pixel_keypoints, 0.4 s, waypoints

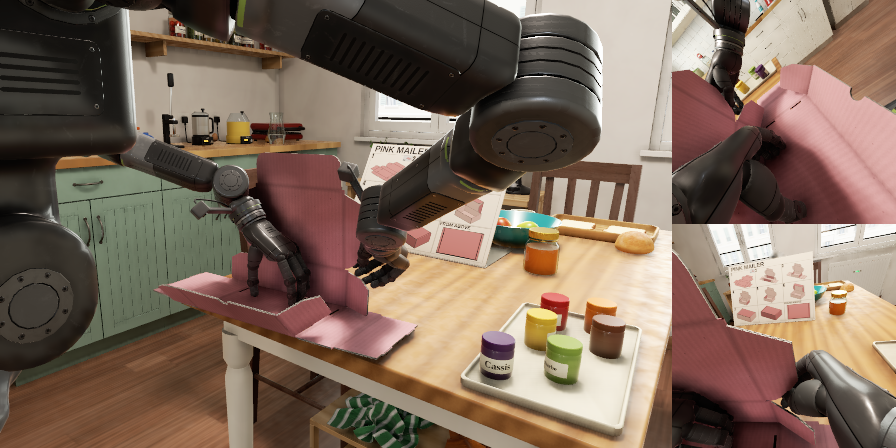R 40 76 866, -49 57 66, 74 -14 66, 0, tips 15 59 118, 22 48 123, 5 42 121, -13 47 122, -28 49 110. L -117 132 915, 2 97 22, -85 -10 51, 77, tips 16 -1 125, 22 -95 125, 5 -91 125, -12 -93 122, -27 -93 108. Base. Camera 353, 1 -97 -22

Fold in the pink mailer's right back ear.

R560493499516553497526549501t505518488i497488494m500497499r500500500l500500500 L434521502417606500455621504t497492500i499503500m498488502r500500500l500499499 B500500499
